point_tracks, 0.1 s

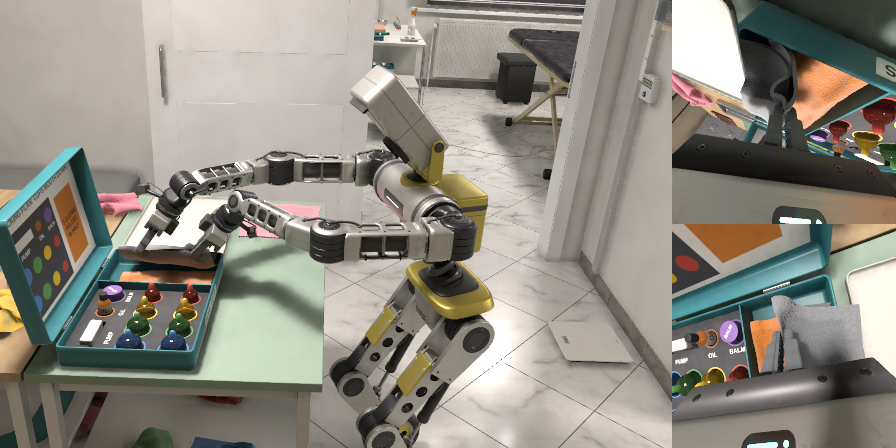R -515 62 1779, -60 77 22, -2 -29 96, 4. L -369 70 1782, -66 59 47, 0 62 -78, 6. Base. Camera 955, 5 -90 -43
0: (165.0, 211.1, 1.753)
1: (139.4, 247.7, 1.768)
2: (141.7, 244.8, 1.791)
10: (221.7, 222.7, 1.725)
11: (194.8, 252.5, 1.772)
12: (196.4, 246.1, 1.792)
base: (0.000, 0.000, 0.000)

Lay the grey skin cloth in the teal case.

0: (165.1, 212.3, 1.752)
1: (139.2, 248.9, 1.766)
2: (141.5, 246.0, 1.789)
10: (221.9, 223.6, 1.724)
11: (195.0, 253.5, 1.771)
12: (196.6, 247.4, 1.790)
